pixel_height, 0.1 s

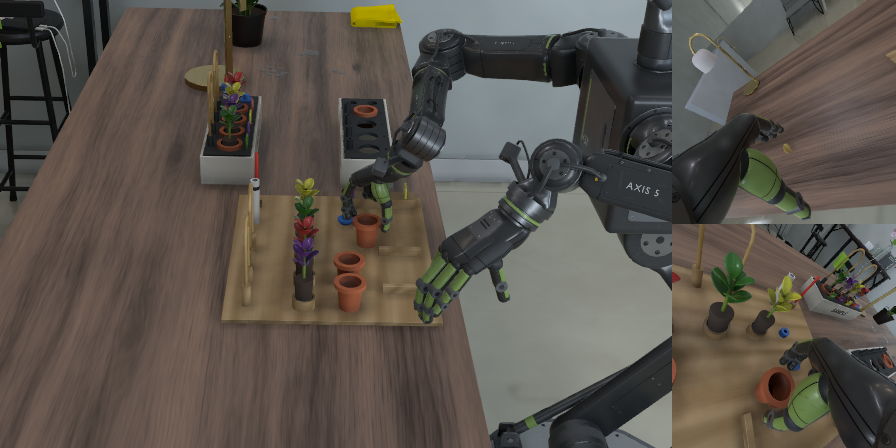R 88 945 1714, 1 100 0, -77 0 63, 67, tips 15 6 125, 24 88 125, 6 88 125, -10 40 66, -22 39 60. L 191 750 1143, 0 100 0, 96 0 28, 96, tips 15 12 123, 21 -106 124, 4 -106 125, -13 -107 122, -28 -104 102. Base. Camera 1008, 1 49 87, 100 -3 0

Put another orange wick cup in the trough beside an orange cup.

R367218063500500500495t500504500i500495500m500495500r500500500l500500500 L462299258 B500500500
